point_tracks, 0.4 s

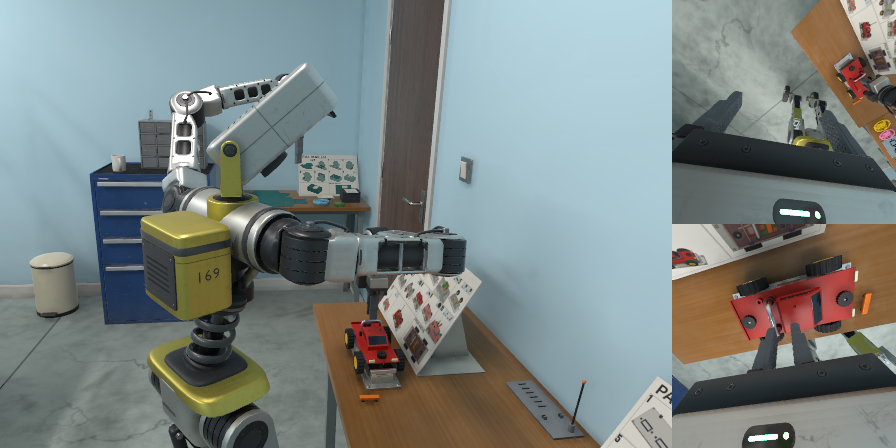R 97 239 1298, -4 96 27, 15 28 -95, 20. L -152 -202 1446, -4 96 27, 69 22 -69, 110. Base. Camera 721, 4 -96 -27
0: (373.6, 269.9, 1.265)
1: (369.3, 308.1, 1.317)
2: (372.5, 314.8, 1.279)
10: (284.7, 115.1, 1.413)
11: (298.2, 158.7, 1.401)
12: (271.4, 153.3, 1.490)
base: (0.000, 0.000, 0.000)

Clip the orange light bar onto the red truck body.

0: (374.2, 285.4, 1.183)
1: (369.8, 325.4, 1.236)
2: (373.1, 333.6, 1.195)
10: (284.8, 115.1, 1.413)
11: (298.3, 158.6, 1.401)
12: (271.4, 153.2, 1.490)
